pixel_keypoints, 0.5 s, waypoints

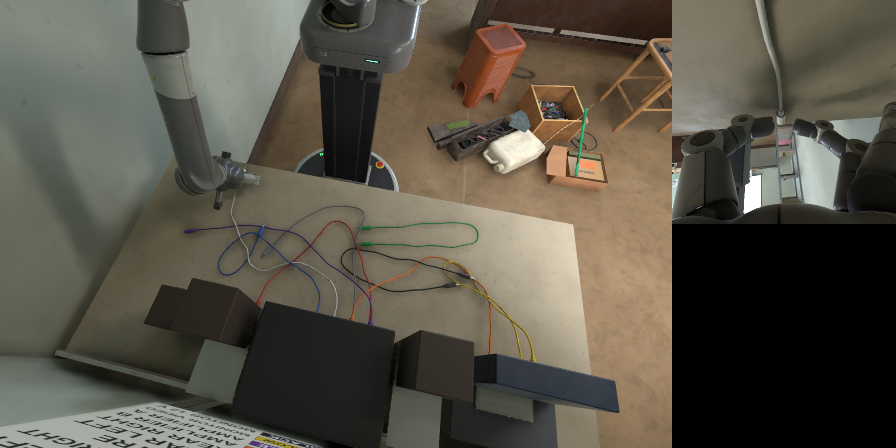R -317 -165 1016, 4 -18 98, -96 -26 0, 22, tips 0 -24 158, 30 125 157, 0 22 160, -30 125 157. Base. Camera 863, 0 -43 -90

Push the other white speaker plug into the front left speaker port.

R390428511409428510400424510t500499500i500500501m500500500r500501500
